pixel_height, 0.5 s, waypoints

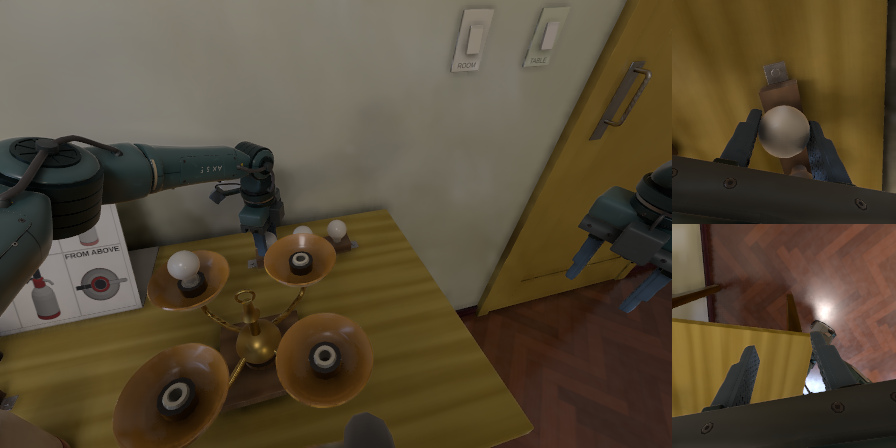R 353 314 257, 0 100 1, 57 1 -82, 54. L -158 471 507, -1 100 0, 20 0 98, 46. Base. Camera 529, 0 63 77, 100 0 0

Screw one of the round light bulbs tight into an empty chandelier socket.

L266237073500500500497 B500500500
